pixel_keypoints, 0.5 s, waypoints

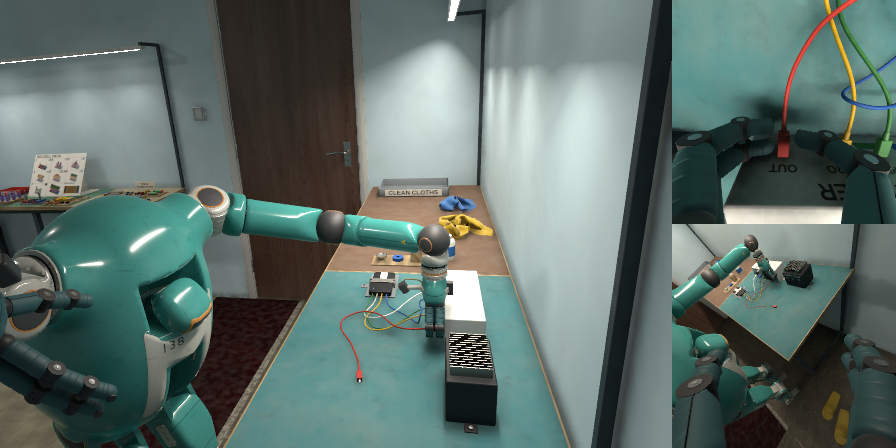R -277 135 494, 59 37 72, 48 56 -68, 126, tips 0 -75 146, 12 74 147, -12 74 147. L 239 257 1072, 8 94 32, 23 -33 92, 19, tips 0 19 129, 12 -17 131, -12 -18 130. Base. Camera 631, -7 -95 -31

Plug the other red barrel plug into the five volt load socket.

R132646500246613500260759500 L579554486585616487584630481t500501501i500500500m500499501
